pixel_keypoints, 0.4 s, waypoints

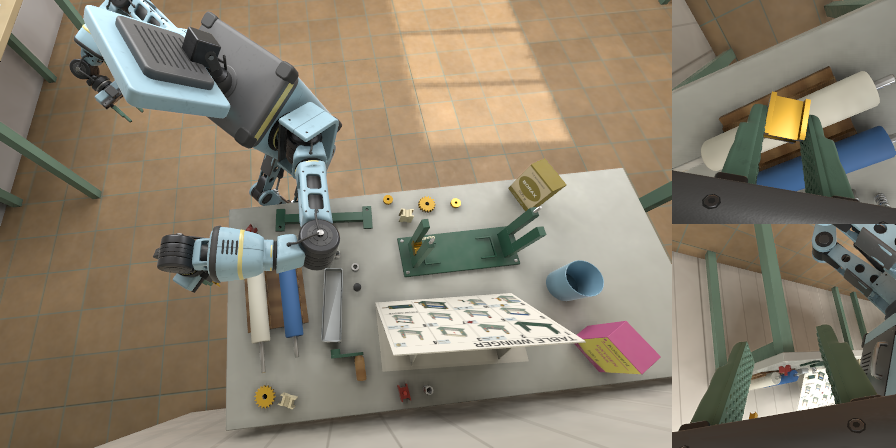R -792 -431 1298, 63 66 41, 60 -75 29, 49. L -339 143 906, 2 38 93, 50 -81 32, 26. Base. Camera 1962, -2 -37 -93

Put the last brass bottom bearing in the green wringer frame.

R272298500 L358559499378572494374581504 B500500525
